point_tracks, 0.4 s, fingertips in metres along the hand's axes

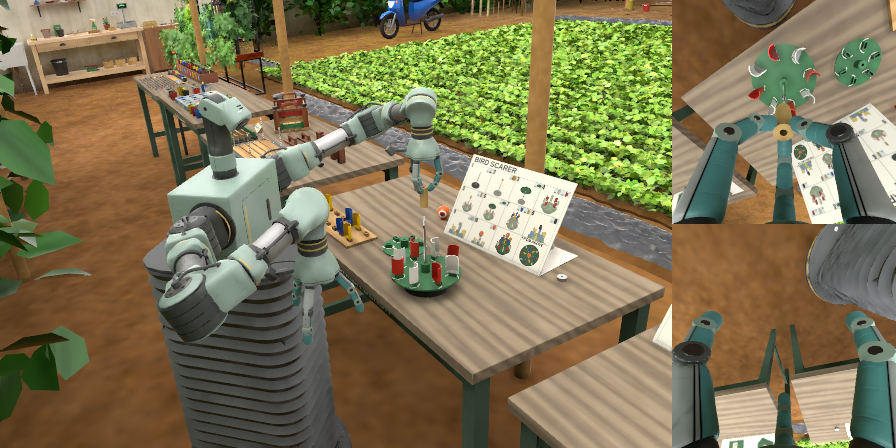R -31 187 1186, 10 90 42, 30 -43 85, 142, tips 0 -82 147, 71 41 147, -71 41 147. L 250 -106 1635, 9 90 42, -45 -34 82, 17, tips 0 15 146, 15 -9 146, -15 -8 146. Base. Camera 942, -9 -90 -42
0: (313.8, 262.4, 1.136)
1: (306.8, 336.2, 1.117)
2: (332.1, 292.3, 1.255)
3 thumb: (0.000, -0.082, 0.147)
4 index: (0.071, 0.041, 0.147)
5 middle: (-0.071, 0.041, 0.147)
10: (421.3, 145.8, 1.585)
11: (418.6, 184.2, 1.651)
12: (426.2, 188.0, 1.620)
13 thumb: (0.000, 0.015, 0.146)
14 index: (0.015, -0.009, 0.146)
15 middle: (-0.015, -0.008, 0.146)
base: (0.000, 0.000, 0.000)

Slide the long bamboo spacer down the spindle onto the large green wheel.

0: (313.8, 262.2, 1.136)
1: (306.8, 336.1, 1.117)
2: (332.1, 292.3, 1.255)
10: (421.6, 157.3, 1.598)
11: (420.4, 195.6, 1.659)
12: (424.9, 198.0, 1.640)
13 thumb: (0.000, 0.000, 0.139)
14 index: (-0.002, 0.003, 0.135)
15 middle: (0.003, 0.005, 0.134)
